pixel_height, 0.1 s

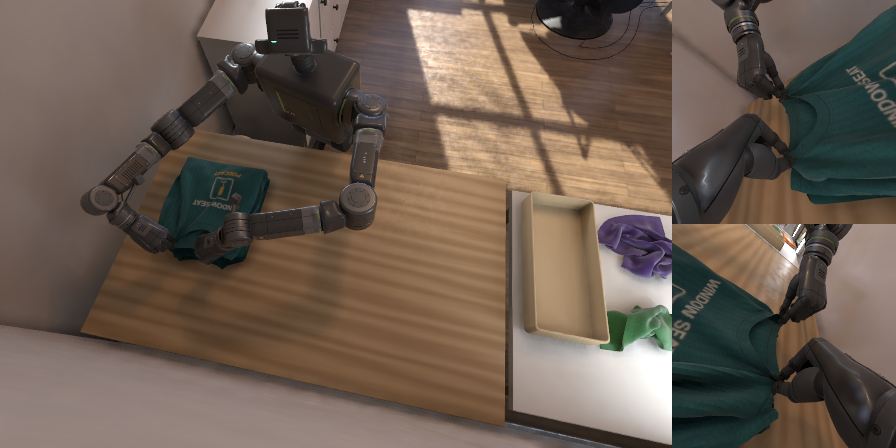R -511 970 366, 6 100 -3, 86 -6 -50, 0, tips 15 38 126, 17 52 126, 6 45 63, -10 43 56, -22 42 51. L -365 970 337, -5 100 0, 100 5 6, 0, tips 15 -40 125, 17 -53 126, 7 -45 63, -10 -43 56, -22 -42 51. Base. Camera 1070, -1 92 40, 100 1 0

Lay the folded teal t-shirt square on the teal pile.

R170243095500502500500t501515495i502488496m500500500r500500500l501499501 L217252095500498500501t501489496i502511496m500500500r500500500l500500500 B500500500
